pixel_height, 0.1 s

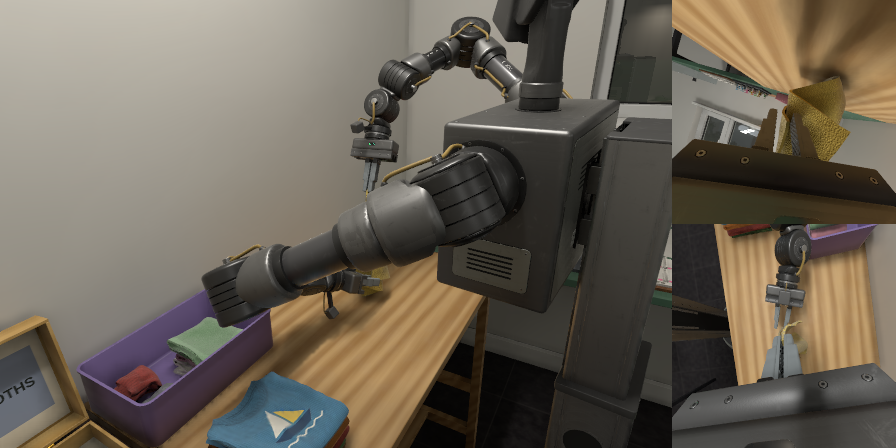R 69 333 1074, -20 91 -37, -88 0 48, 3. L 69 572 1021, 73 39 56, -64 10 76, 20. Base. Camera 662, -2 37 93, 100 4 0

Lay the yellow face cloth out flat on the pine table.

R368187329500500500501 L371279089
